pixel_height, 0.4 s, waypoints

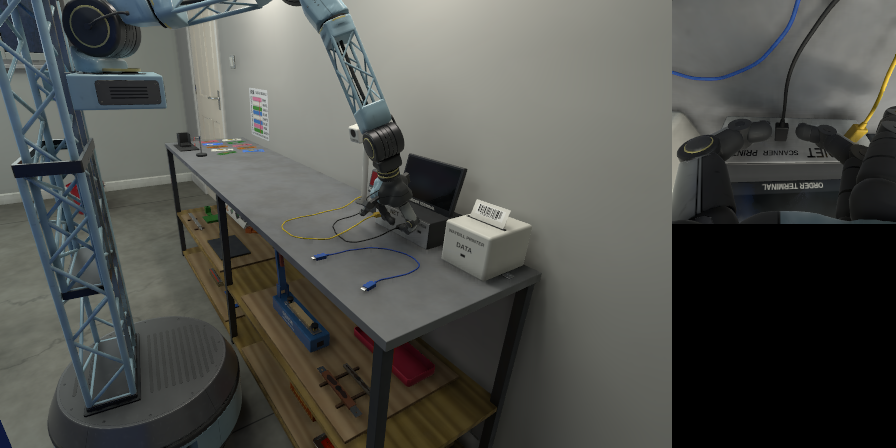R 193 433 1035, 25 93 26, -58 -7 81, 28, tips 0 -27 158, 30 125 156, 0 25 160, -30 125 156. Camera 480, 1 38 92, 100 -2 0

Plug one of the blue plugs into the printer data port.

R390215091500524501499t500500500i500500500m500500500r500500501
